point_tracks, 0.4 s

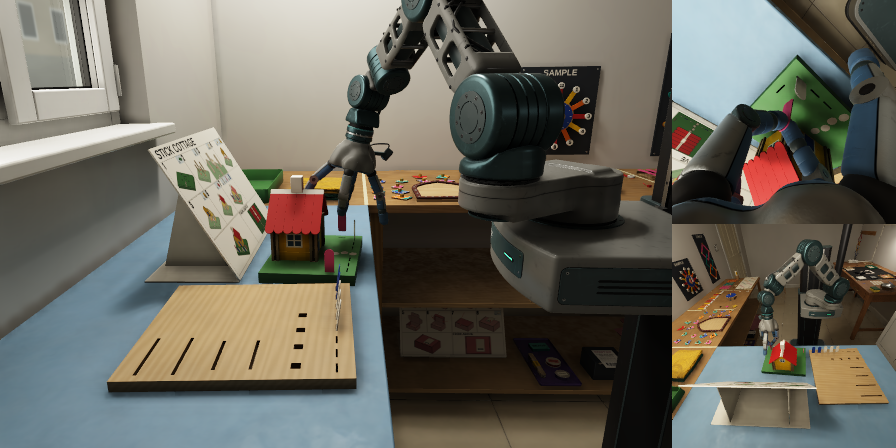R 16 -36 1104, -21 93 31, -16 28 -95, 0, tips 0 -7 156, 98 0 156, 0 8 157, -98 0 156. Base. Camera 382, -1 -96 -29
0: (353.2, 156.6, 1.067)
1: (342.4, 206.1, 1.114)
2: (341.1, 208.3, 1.095)
3: (0.000, -0.007, 0.156)
4: (0.098, 0.000, 0.156)
5: (0.000, 0.008, 0.157)
6: (-0.098, 0.000, 0.156)
base: (0.000, 0.000, 0.000)

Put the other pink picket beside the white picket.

0: (351.5, 161.8, 1.088)
1: (340.8, 210.2, 1.134)
2: (339.9, 212.5, 1.115)
3: (0.000, 0.005, 0.149)
4: (0.097, 0.000, 0.156)
5: (0.000, -0.012, 0.144)
6: (-0.097, 0.000, 0.156)
